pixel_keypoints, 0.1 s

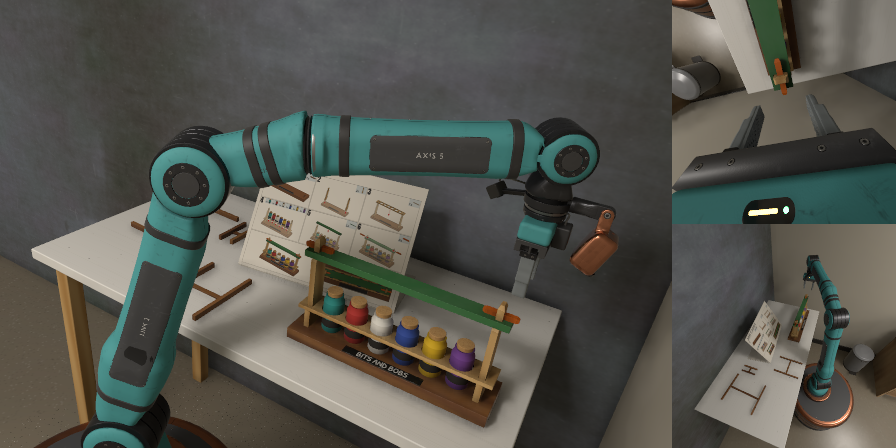R 311 92 894, -9 89 45, 50 -35 79, 60. Camera 735, 10 -89 -44

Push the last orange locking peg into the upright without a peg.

R707475495683590495693559495
